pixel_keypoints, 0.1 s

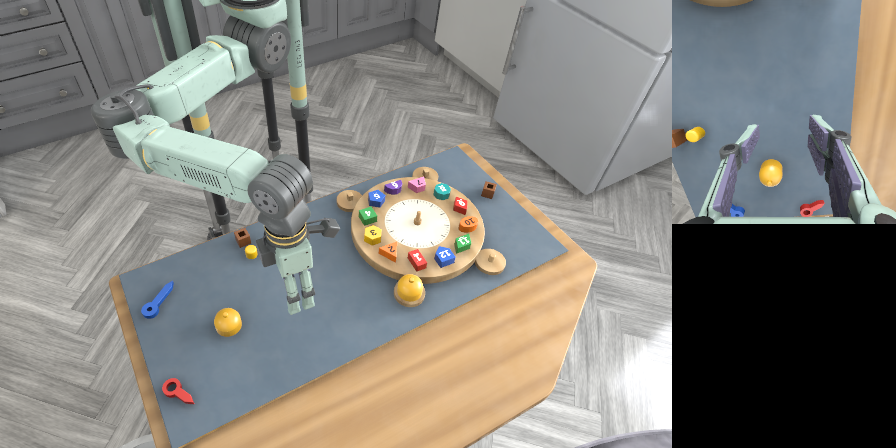R -74 110 885, 1 66 75, 39 69 -61, 62. Base. Camera 838, 0 -66 -75

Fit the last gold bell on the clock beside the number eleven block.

R409539491415574494422631491
